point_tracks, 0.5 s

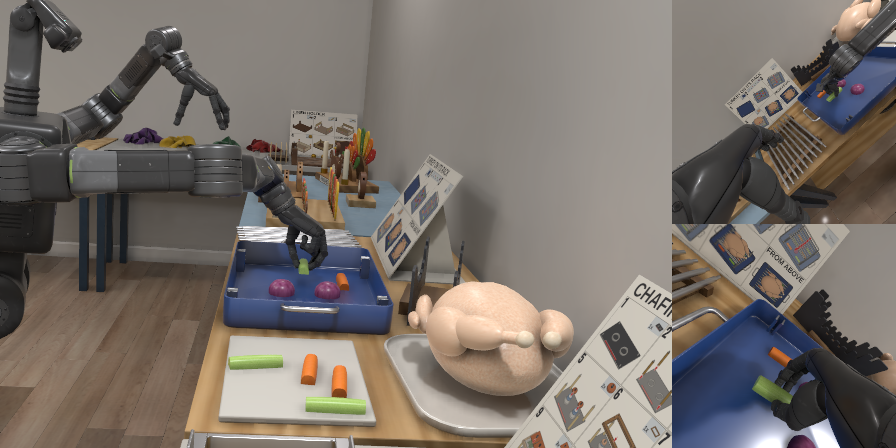R -71 89 1639, -8 98 21, 99 6 8, 15, tips 15 31 124, 24 61 126, 6 61 125, -10 43 56, -22 42 51. L -345 -256 1830, -8 97 21, -99 -10 7, 96, tips 15 12 123, 21 -106 124, 4 -106 125, -13 -107 122, -28 -104 102. Base. Camera 1349, 8 -97 -21
0: (307.5, 210.4, 1.614)
1: (296.0, 261.7, 1.637)
2: (311.5, 262.6, 1.640)
3: (0.015, 0.031, 0.124)
4: (0.024, 0.061, 0.126)
5: (0.006, 0.061, 0.125)
6: (-0.010, 0.043, 0.056)
7: (-0.022, 0.042, 0.051)
10: (200.9, 73.9, 1.804)
11: (176.6, 120.1, 1.834)
12: (221.5, 124.1, 1.826)
13: (0.015, 0.012, 0.123)
14: (0.021, -0.106, 0.124)
15: (0.004, -0.106, 0.125)
16: (-0.013, -0.107, 0.122)
17: (-0.028, -0.104, 0.102)
base: (0.000, 0.000, 0.000)

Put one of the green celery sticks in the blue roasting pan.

0: (306.7, 222.6, 1.619)
1: (298.7, 273.7, 1.643)
2: (307.7, 274.1, 1.645)
3: (0.017, 0.045, 0.120)
4: (0.023, 0.053, 0.123)
5: (0.006, 0.054, 0.122)
10: (200.9, 73.9, 1.804)
11: (176.7, 120.1, 1.834)
12: (221.5, 124.1, 1.826)
